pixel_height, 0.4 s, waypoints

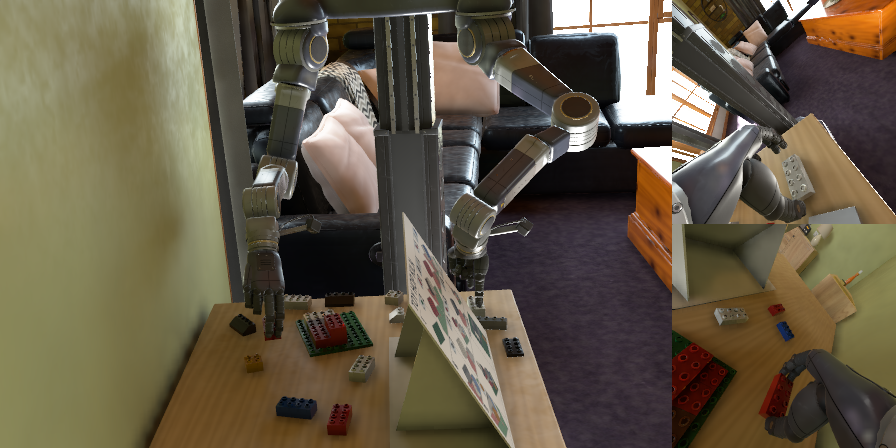R -178 702 1498, -12 99 -2, 15 0 -99, 57, tips 15 10 125, 24 83 125, 6 83 125, -9 41 57, -21 40 52. L 238 731 1646, 0 100 1, -5 1 -100, 76, tips 15 -1 124, 24 -92 125, 7 -92 125, -10 -40 66, -22 -39 60. Base. Camera 777, -2 32 95, 100 8 0

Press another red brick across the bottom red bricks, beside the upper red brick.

R310311075500493500486t502536492i499481498m500481496r499503499l500502498 L475290046500500500500t500500500i500500500m500500500r500500500l500500499 B500500500
